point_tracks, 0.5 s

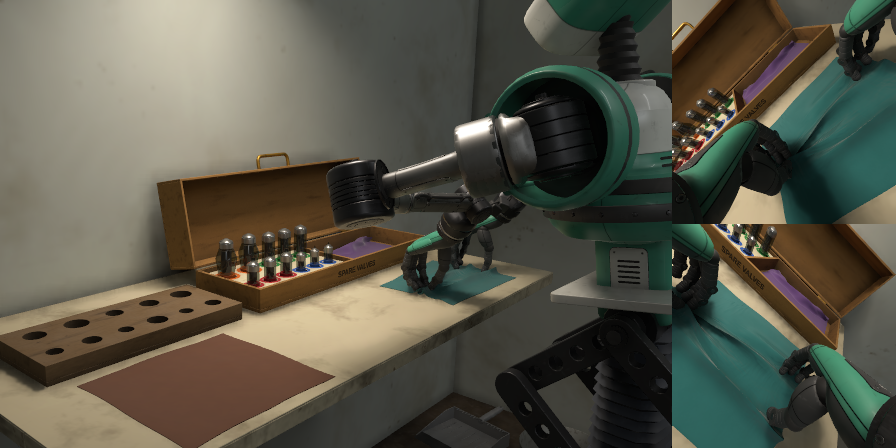R 312 98 1537, -4 98 20, -88 -13 47, 54, tips 15 11 124, 21 76 125, 4 85 125, -12 78 121, -26 83 111. L 197 130 1383, -2 97 22, 68 18 -71, 2, tips 17 -43 119, 21 -59 123, 4 -61 123, -12 -62 122, -28 -64 109. Base. Camera 1209, 2 -98 -21
0: (472.5, 214.6, 1.512)
1: (484.1, 267.5, 1.519)
2: (453.2, 262.5, 1.554)
3: (0.015, 0.011, 0.124)
4: (0.021, 0.076, 0.125)
5: (0.004, 0.085, 0.125)
6: (-0.012, 0.078, 0.121)
7: (-0.026, 0.083, 0.111)
10: (431.8, 229.1, 1.356)
11: (432.7, 285.9, 1.375)
12: (424.7, 283.4, 1.391)
13: (0.017, -0.043, 0.119)
14: (0.021, -0.059, 0.123)
15: (0.004, -0.061, 0.123)
16: (-0.012, -0.062, 0.122)
17: (-0.028, -0.064, 0.109)
base: (0.000, 0.000, 0.000)

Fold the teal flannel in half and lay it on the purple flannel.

0: (472.9, 215.7, 1.513)
1: (480.6, 268.0, 1.524)
2: (457.8, 264.4, 1.550)
3: (0.015, 0.017, 0.124)
4: (0.021, 0.066, 0.125)
6: (-0.012, 0.068, 0.121)
7: (-0.027, 0.091, 0.109)
10: (431.8, 229.9, 1.357)
11: (432.4, 286.5, 1.376)
12: (425.0, 284.2, 1.390)
13: (0.018, -0.056, 0.114)
14: (0.020, -0.045, 0.120)
15: (0.004, -0.052, 0.122)
16: (-0.012, -0.055, 0.122)
17: (-0.027, -0.057, 0.109)
